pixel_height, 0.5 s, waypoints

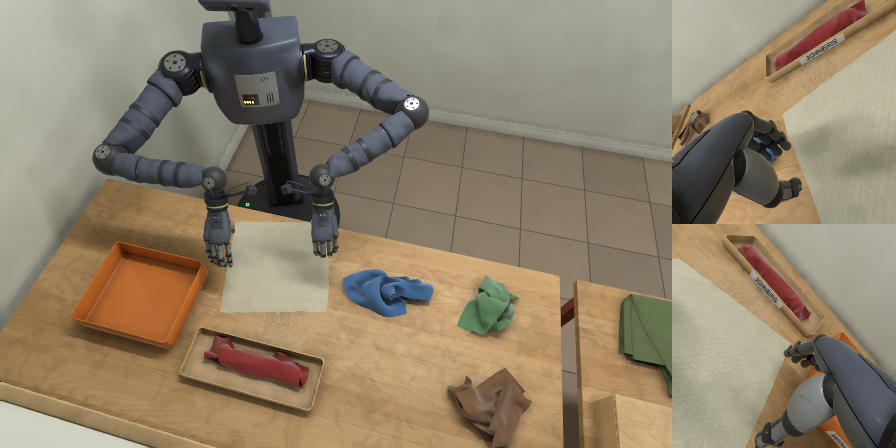R -333 1116 625, 0 100 0, 1 0 -100, 96, tips 15 -11 123, 21 104 125, 4 104 125, -12 104 122, -28 101 104. L -62 1116 630, 0 100 0, -2 0 100, 37, tips 15 -21 125, 21 -73 125, 4 -73 125, -13 -73 122, -27 -75 109. Base. Camera 1219, -1 85 53, 100 1 0

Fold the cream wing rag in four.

R230251076499501500456t500528501i500476501m500476500r500476500l500482505 L320249076500501500502t500501500i500499500m500500500r500499500l499500500
